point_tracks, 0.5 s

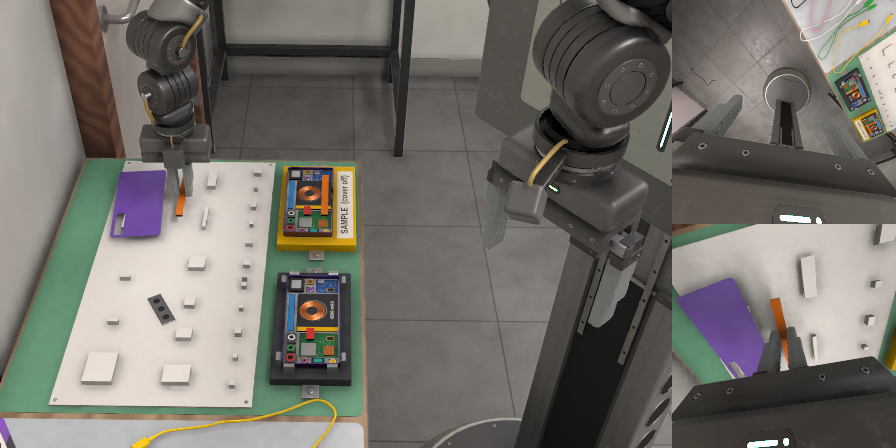R -266 -62 1447, -2 74 67, 100 0 2, 11. L 182 40 726, -1 74 67, -63 -52 57, 110. Base. Camera 957, 1 -74 -67
0: (173.6, 130.7, 1.367)
1: (172.6, 187.3, 1.446)
2: (190.4, 187.3, 1.447)
10: (572.8, 159.0, 0.645)
11: (489.5, 229.7, 0.763)
12: (606.3, 312.5, 0.688)
base: (0.000, 0.000, 0.000)

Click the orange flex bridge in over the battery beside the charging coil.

0: (210.4, 145.5, 1.295)
1: (207.7, 204.2, 1.375)
2: (225.6, 204.2, 1.375)
10: (573.0, 159.1, 0.645)
11: (489.7, 229.7, 0.762)
12: (606.5, 312.7, 0.688)
